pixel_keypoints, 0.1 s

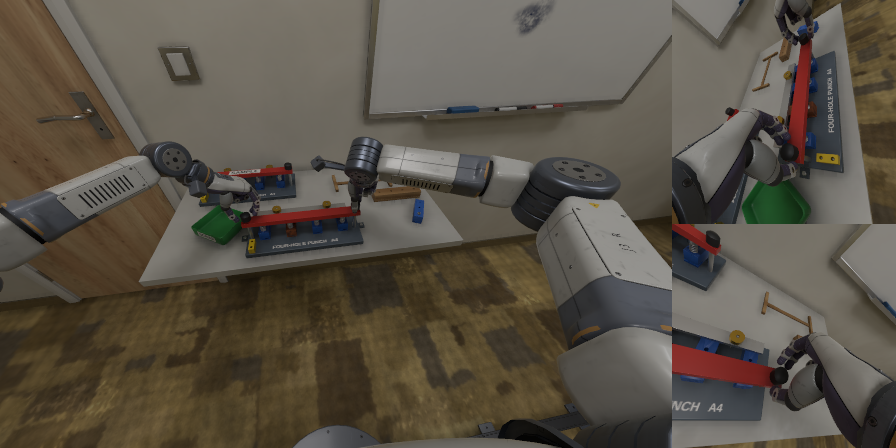R 58 -61 678, 0 72 69, 16 -68 71, 35, tips 15 22 124, 23 71 125, 6 72 125, -10 41 65, -22 39 60. L -254 -27 641, 0 72 69, -76 45 -48, 34, tips 15 -22 124, 24 -72 125, 7 -72 125, -10 -41 66, -21 -39 59. Base. Head -9 44. Camera 518, 0 -72 -69

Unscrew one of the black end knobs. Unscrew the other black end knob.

R521414503513477502523460501t500500500i500500500m500500500r500500499l501500500 L395430502396487513419482492t500500500i500500500m500500500r500500500l500500500 B500500500
